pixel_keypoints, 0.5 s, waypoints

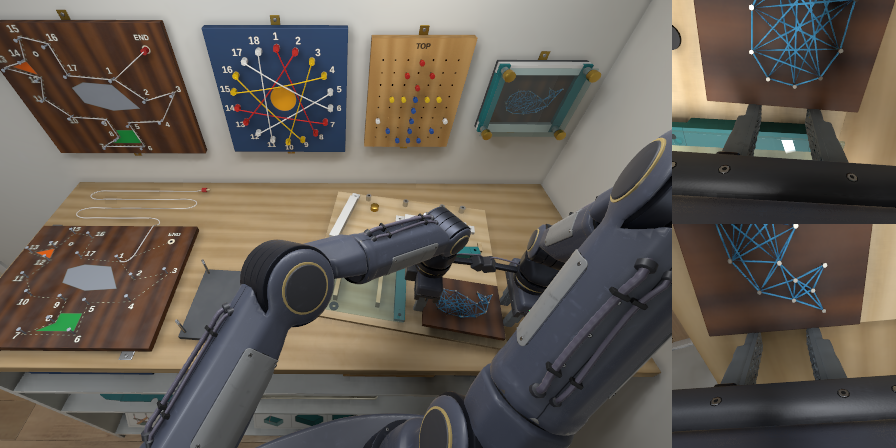R 374 191 716, 1 67 74, 20 -73 66, 40. L 189 165 741, -1 68 73, -20 72 -67, 40. Base. Head -16 47. Camera 703, 0 -68 -73

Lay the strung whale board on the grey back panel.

R682561441661630446656592449 L582538442571609445573570454 B500500500
